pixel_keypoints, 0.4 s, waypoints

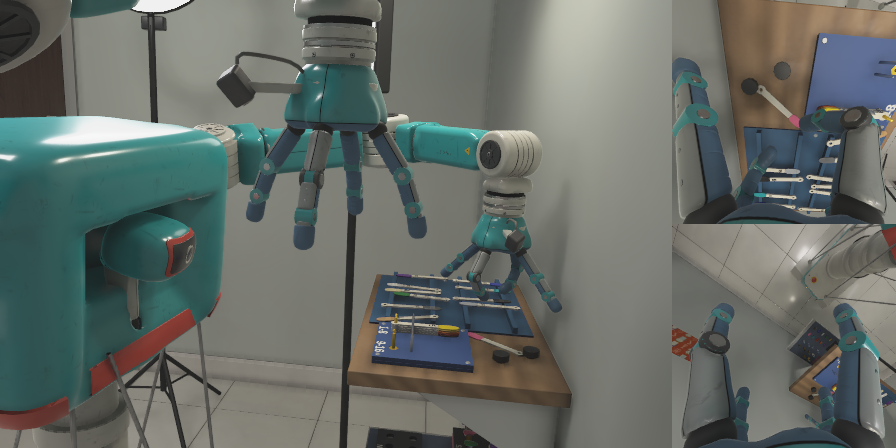R -2 -6 494, -4 98 21, 29 -19 94, 126, tips 0 -73 123, 72 0 123, 0 72 123, -72 0 123. L 241 108 868, -3 98 21, -76 11 -64, 35, tips 0 29 112, 96 0 109, 0 -20 112, -97 0 108. Base. Camera 355, 3 -98 -21

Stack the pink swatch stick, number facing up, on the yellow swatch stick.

R501274500 L665490500649610504666601496t500492499i501500500m500504499r500500500 B500500500
